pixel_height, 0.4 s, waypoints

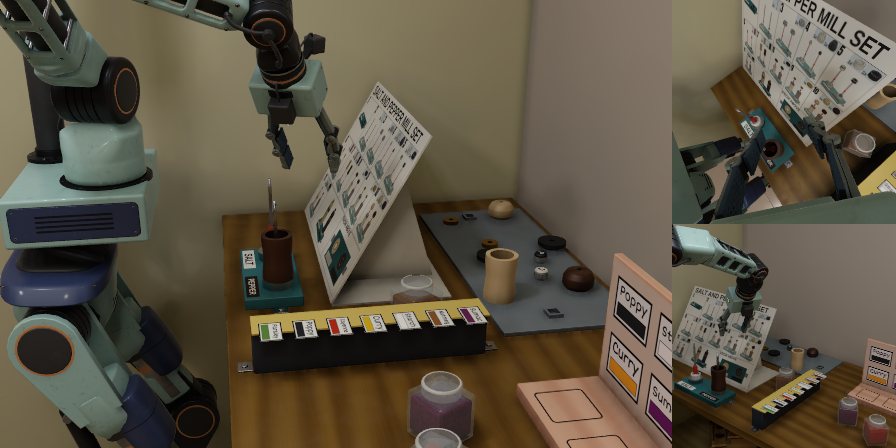R -46 351 1197, 16 84 52, 96 0 -29, 67. Base. Camera 599, 0 36 93, 100 1 0

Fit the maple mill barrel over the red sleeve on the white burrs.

R394112319490513503500
